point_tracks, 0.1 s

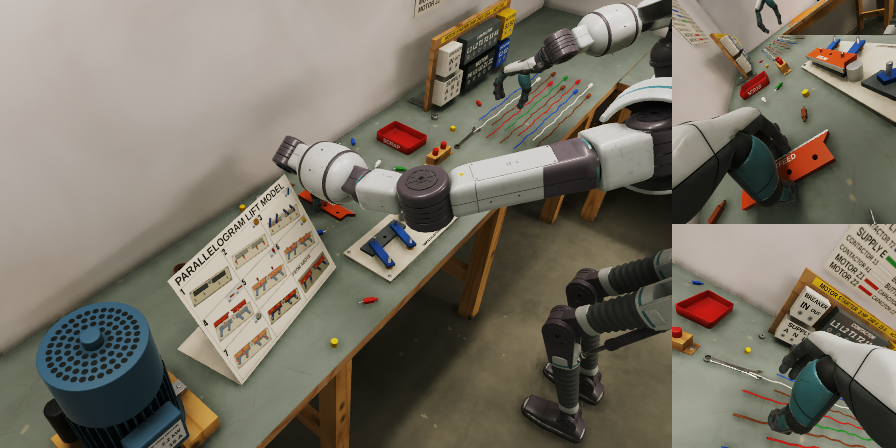R 603 -433 1879, -1 75 67, -62 -52 58, 64, tips 21 16 153, 34 100 155, 9 100 154. L -29 -71 1675, 0 74 67, -65 51 -57, 44, tips 21 -23 153, 34 -88 155, 9 -88 154. Base. Camera 1085, 0 -74 -67
0: (517.4, 65.2, 1.800)
1: (519.4, 102.6, 1.855)
2: (499.8, 93.2, 1.904)
3: (0.021, 0.016, 0.153)
4: (0.034, 0.100, 0.155)
5: (0.009, 0.100, 0.154)
10: (325.0, 168.3, 1.595)
11: (318.5, 205.1, 1.657)
12: (332.3, 194.9, 1.693)
13: (0.021, -0.023, 0.153)
14: (0.034, -0.088, 0.155)
15: (0.009, -0.088, 0.154)
base: (0.000, 0.000, 0.000)

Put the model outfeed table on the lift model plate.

0: (517.2, 65.3, 1.800)
1: (519.2, 102.7, 1.855)
2: (499.6, 93.2, 1.904)
10: (325.0, 164.6, 1.585)
11: (320.4, 200.7, 1.650)
12: (330.4, 192.6, 1.679)
13: (0.023, -0.046, 0.149)
14: (0.033, -0.076, 0.152)
15: (0.008, -0.080, 0.152)
